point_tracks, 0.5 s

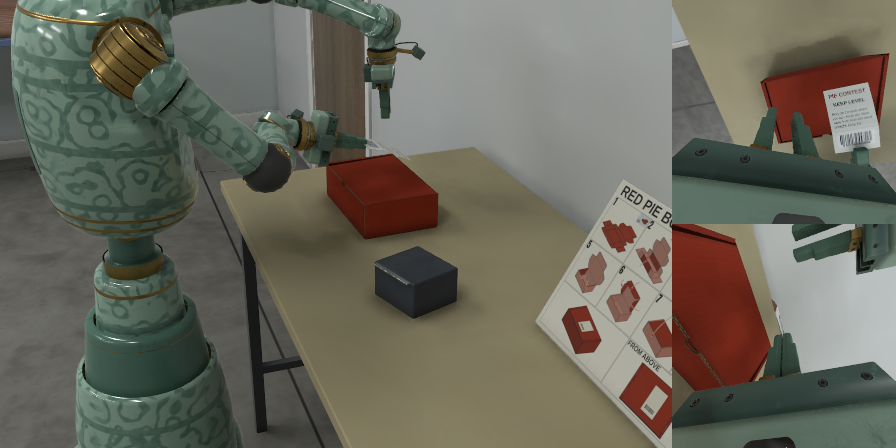R 55 -181 1950, 93 9 37, 22 -91 -34, 0. L 118 -268 2064, 8 89 45, -12 46 -88, 22. Base. Camera 1638, -2 -90 -43
0: (309.3, 135.4, 1.906)
1: (358.5, 146.2, 1.953)
2: (360.5, 137.8, 1.947)
10: (381.7, 60.7, 2.010)
11: (384.0, 113.1, 2.045)
12: (385.2, 107.0, 2.082)
base: (0.000, 0.000, 0.000)

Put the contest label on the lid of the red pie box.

0: (309.3, 139.8, 1.916)
1: (358.3, 150.1, 1.964)
2: (360.3, 141.7, 1.957)
10: (381.8, 60.8, 2.009)
11: (384.1, 113.2, 2.044)
12: (385.3, 107.1, 2.081)
